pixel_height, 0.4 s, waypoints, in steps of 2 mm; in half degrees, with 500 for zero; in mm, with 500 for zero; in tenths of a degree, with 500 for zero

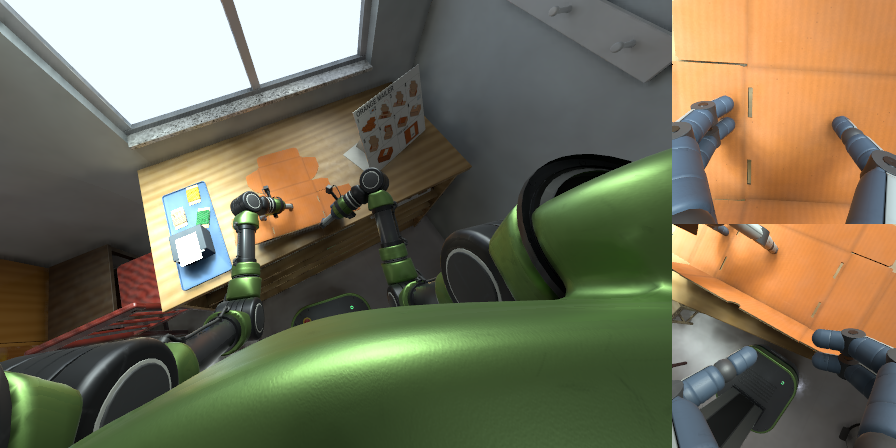R -29 737 369, -46 87 18, 58 14 80, 48, tips 0 -33 129, 12 32 131, -12 32 131. L -249 845 435, -13 95 28, 95 3 31, 97, tips 0 58 146, 12 -56 147, -12 -57 147. Base. Camera 1646, 0 91 41, 100 0 0

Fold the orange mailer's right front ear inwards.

R335220446454531532499t500500500i500500499m500500499 L277214395498501502485t500497501i500500500m500503501 B500500500
